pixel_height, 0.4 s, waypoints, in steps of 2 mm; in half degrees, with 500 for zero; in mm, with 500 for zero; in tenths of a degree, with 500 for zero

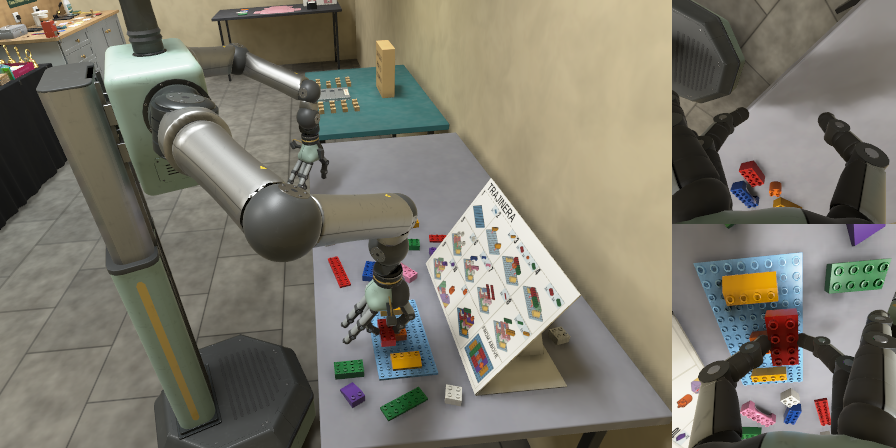R 68 739 659, -1 100 1, -100 -1 -7, 25, tips 0 -22 144, 23 90 140, 0 20 145, -23 90 140. L -121 738 1356, 0 100 1, 68 0 73, 76, tips 0 48 145, 23 -102 129, 0 -46 146, -23 -101 131. Base. Camera 1558, -3 57 82, 100 6 0

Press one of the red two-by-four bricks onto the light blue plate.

R386331405500499499486t500525489i500500500m500464481r500500500 L313179410500500500499t500500500i500501501m500500500r500497497 B500500500
